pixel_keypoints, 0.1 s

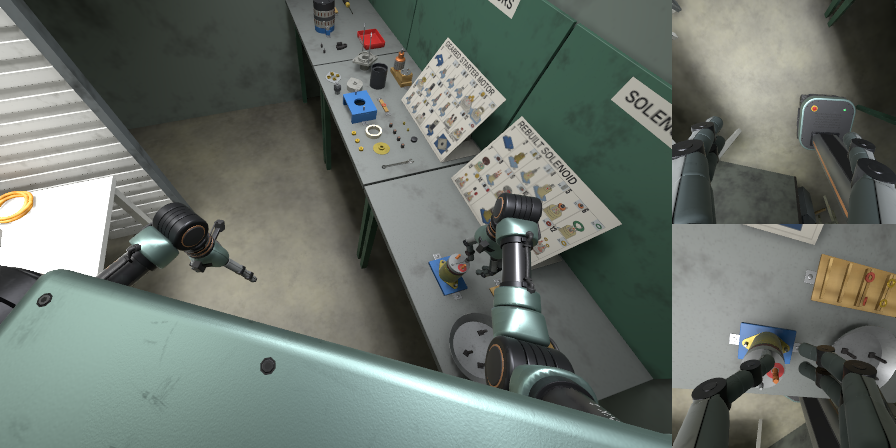R 394 108 777, 5 58 81, 49 70 -53, 26, tips 0 -19 144, 12 24 147, -12 24 147. L -287 122 717, 0 50 87, 97 21 -12, 126, tips 0 75 145, 12 -74 147, -12 -74 147. Base. Camera 1661, 0 -51 -86

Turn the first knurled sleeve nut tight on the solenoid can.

R652528519628548522643576505t500479505i500500500m500500500 L371539501415578501363558501 B500500500
